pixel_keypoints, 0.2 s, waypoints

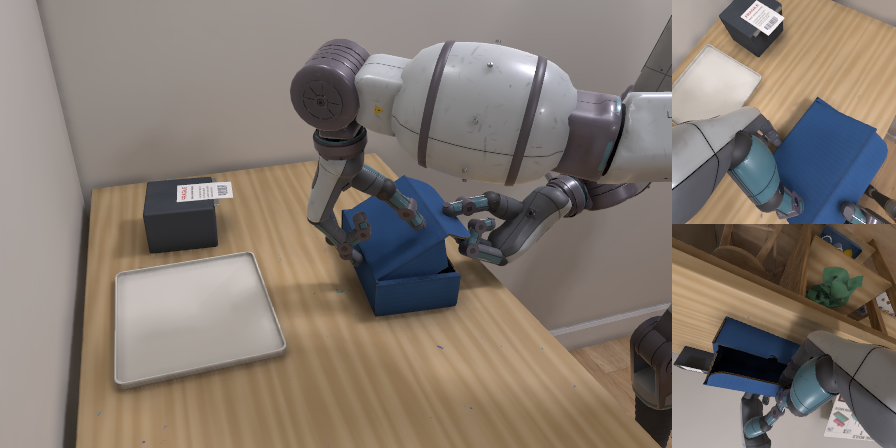R 169 -8 852, -92 -19 -34, -25 96 13, 0, tips 21 47 152, 27 64 154, 9 54 89. L 66 20 825, 67 62 40, 73 -47 -50, 61, tips 21 -3 153, 21 -115 154, 8 -54 93. Base. Camera 1321, 1 -86 -50

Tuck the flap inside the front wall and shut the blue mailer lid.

R673518500608488502605507502t503521493i502481492m500500496 L489439501566501502526538500t500500500i500502500m500500500 B500500500
